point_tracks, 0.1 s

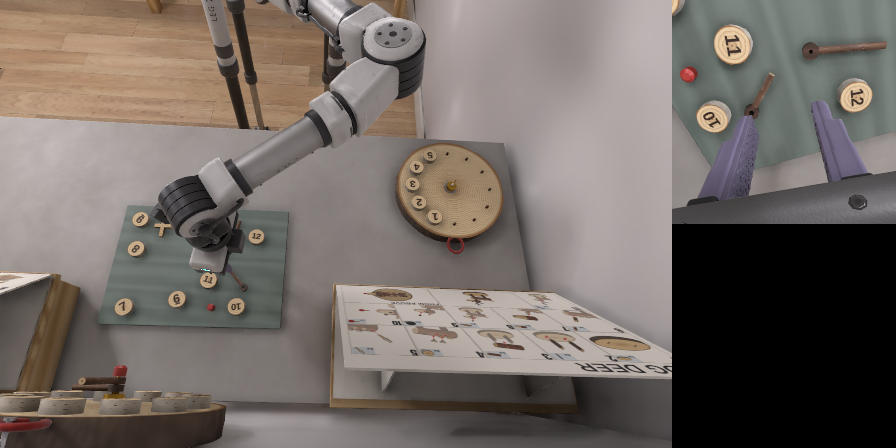R -204 59 699, -5 36 93, 11 -92 37, 41. Base. Camera 1558, 5 -38 -92
0: (210.7, 232.4, 0.587)
1: (223.7, 269.5, 0.688)
2: (230.8, 239.0, 0.710)
base: (0.000, 0.000, 0.000)

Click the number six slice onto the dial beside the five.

0: (171.7, 255.0, 0.575)
1: (190.2, 289.7, 0.675)
2: (199.2, 258.2, 0.698)
